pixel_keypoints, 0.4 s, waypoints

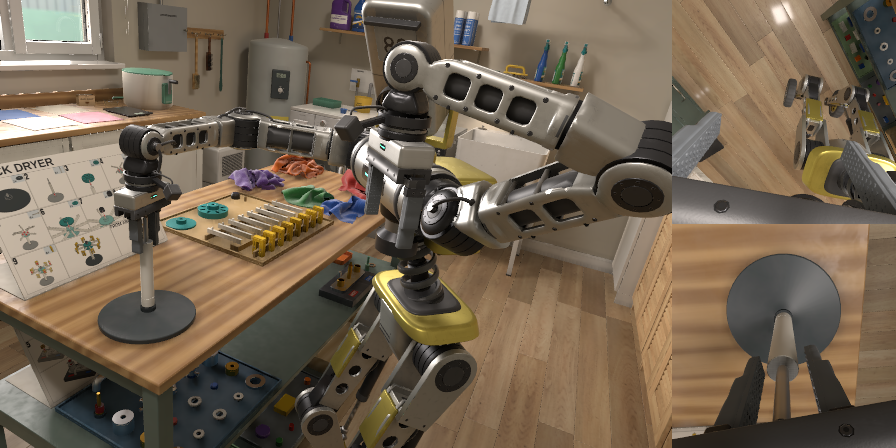R -391 39 997, -11 92 37, -32 32 -89, 38. L 72 -3 684, -11 92 37, -29 -39 88, 110. Base. Camera 631, 11 -92 -37

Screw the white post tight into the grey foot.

R308444500307518496313535504 L564370500
